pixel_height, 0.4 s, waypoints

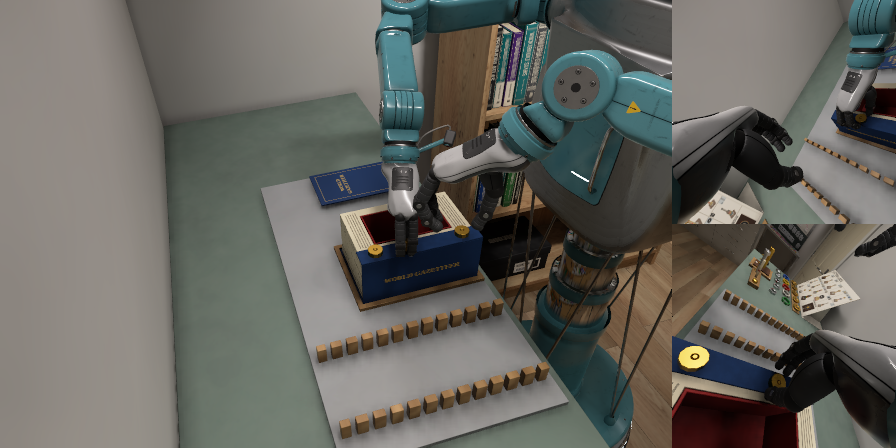R 89 618 697, 1 100 -1, -13 -1 -99, 31, tips 18 25 124, 24 70 126, 6 71 125. L 133 437 528, 0 100 0, 99 0 -16, 35, tips 16 -22 124, 24 -72 126, 7 -72 125. Base. Camera 748, -3 64 77, 100 5 0

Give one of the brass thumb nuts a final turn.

R404240128501500500505t497496500i500501500m500501500 L456219311500500500501t500500500i500500500m500500500 B500500500
